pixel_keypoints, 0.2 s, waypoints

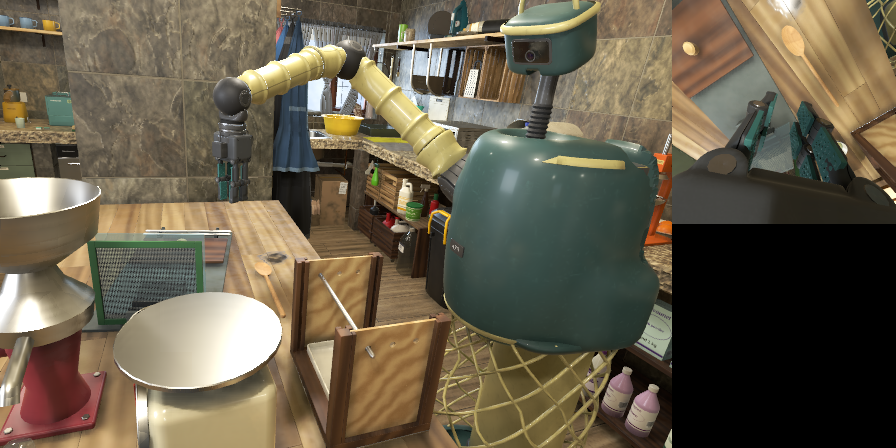R -258 -78 1029, -8 94 33, 80 26 -54, 30. Base. Camera 557, 8 -94 -34

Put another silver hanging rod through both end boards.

R388375539383441539393447536
